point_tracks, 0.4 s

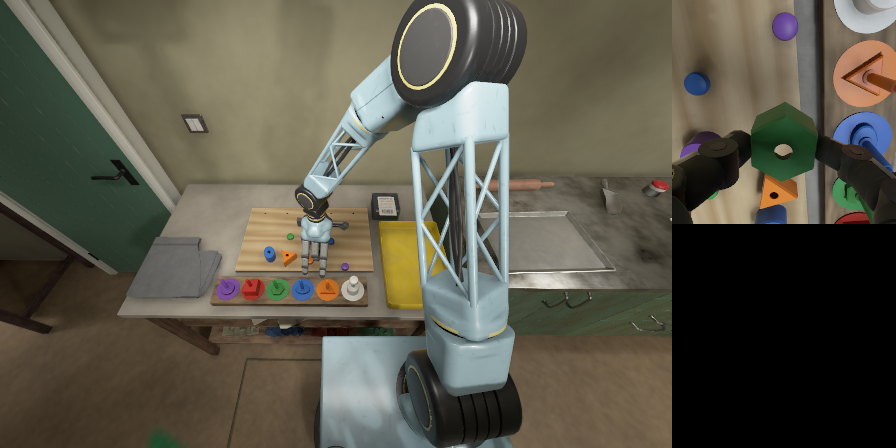R -61 85 919, 0 62 78, -14 77 -62, 46, tips 0 -36 176, 30 102 174, 0 33 178, -30 99 175. Base. Camera 924, 0 -62 -78
0: (316.3, 226.1, 0.825)
1: (319.8, 238.9, 0.939)
2: (316.5, 253.9, 0.899)
3: (0.000, -0.036, 0.176)
4: (0.030, 0.102, 0.174)
5: (0.000, 0.033, 0.178)
6: (-0.030, 0.099, 0.175)
base: (0.000, 0.000, 0.000)

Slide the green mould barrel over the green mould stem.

0: (289.8, 235.4, 0.778)
1: (295.9, 249.6, 0.888)
2: (293.3, 262.2, 0.856)
3: (0.000, -0.024, 0.173)
4: (0.030, 0.108, 0.169)
5: (0.000, 0.014, 0.173)
6: (-0.030, 0.098, 0.175)
